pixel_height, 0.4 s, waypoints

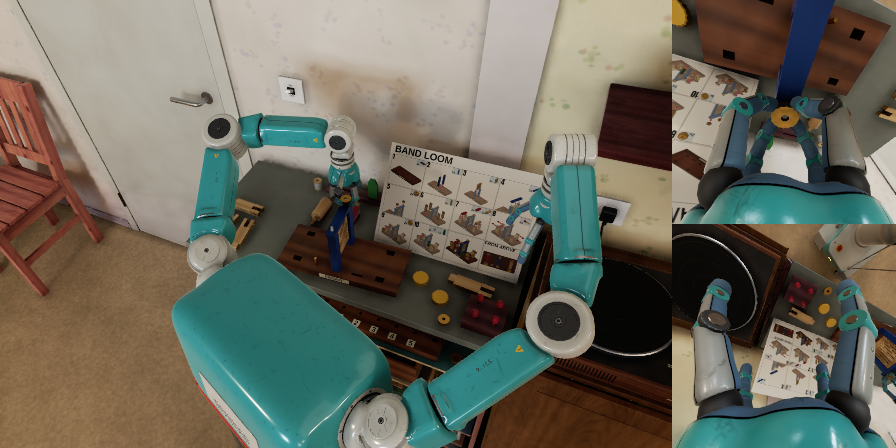R 352 766 668, 0 100 0, -69 0 73, 126, tips 0 -73 123, 72 0 123, 0 72 123, -72 0 123. L -46 922 979, 0 100 0, -80 0 -60, 24, tips 0 19 123, 18 0 122, 0 -18 123, -20 0 123. Base. Camera 1125, -6 72 69, 100 8 0

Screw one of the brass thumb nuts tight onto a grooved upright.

R541237359t500500500 L345198204500522500485t500489495i485501493m499517492r517501492
